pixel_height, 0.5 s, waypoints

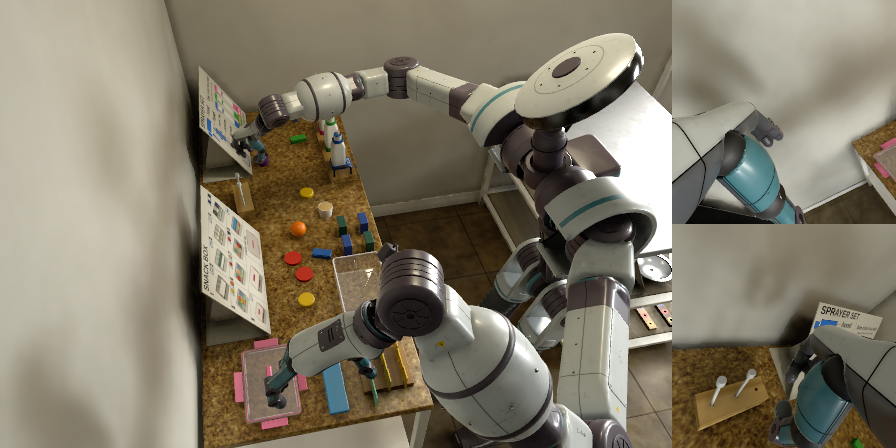R -328 1193 1431, 1 100 -1, -85 1 53, 16, tips 24 33 133, 26 84 135, 9 54 93. L -39 765 385, 0 100 0, 98 0 21, 119, tips 21 14 152, 30 -130 154, 6 -130 154. Base. Camera 1398, -2 73 68, 100 3 0

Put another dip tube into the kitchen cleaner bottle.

R235165196501492501499t500500500i500500500m500500500 L324379633500500500500
